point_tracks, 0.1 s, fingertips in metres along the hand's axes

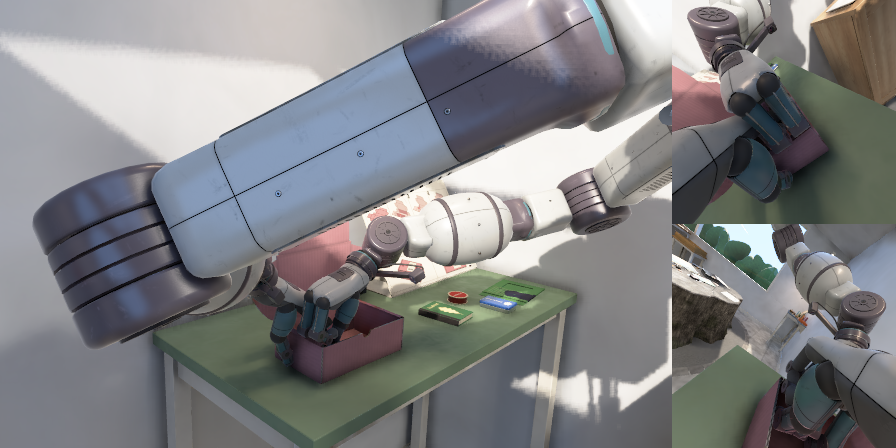R -37 227 930, -31 95 2, -66 -20 -72, 0, tips 22 31 152, 28 37 106, 7 39 92. L -82 244 975, -11 95 30, -71 13 -69, 3, tips 22 -49 151, 31 -72 153, 7 -73 153. Base. Camera 1267, 3 -98 -21
0: (335.4, 287.1, 0.928)
1: (318.1, 351.3, 0.937)
2: (310.3, 351.0, 0.923)
3 thumb: (0.022, 0.031, 0.152)
4 index: (0.028, 0.037, 0.106)
5 middle: (0.007, 0.039, 0.092)
10: (296.8, 296.0, 0.939)
11: (286.3, 356.4, 0.966)
12: (295.9, 352.6, 0.983)
13 thumb: (0.022, -0.049, 0.151)
14 index: (0.031, -0.072, 0.153)
15 middle: (0.007, -0.073, 0.153)
base: (0.000, 0.000, 0.000)

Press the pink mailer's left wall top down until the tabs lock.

0: (334.8, 296.7, 0.931)
1: (317.9, 360.5, 0.941)
2: (310.1, 360.5, 0.926)
3 thumb: (0.022, 0.033, 0.152)
4 index: (0.028, 0.038, 0.100)
5 middle: (0.007, 0.042, 0.087)
10: (297.3, 297.5, 0.940)
11: (287.2, 357.6, 0.968)
12: (295.5, 354.3, 0.982)
13 thumb: (0.027, -0.078, 0.138)
14 index: (0.030, -0.053, 0.145)
15 middle: (0.007, -0.062, 0.148)
base: (0.000, 0.000, 0.001)
